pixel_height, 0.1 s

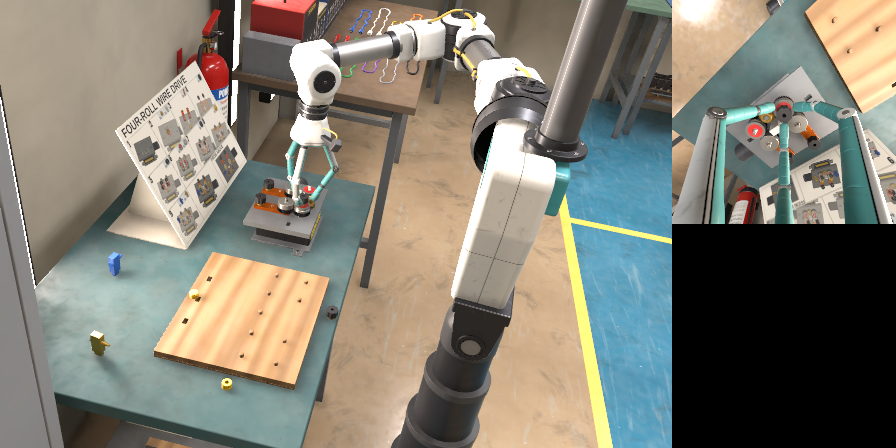R 25 796 1238, -1 100 0, -98 -1 -18, 32, tips 0 -23 200, 19 11 199, -19 11 199. Camera 918, 7 57 82, 99 -12 0

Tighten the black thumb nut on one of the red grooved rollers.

R302195122500500500499t500501500i500500499m500500500
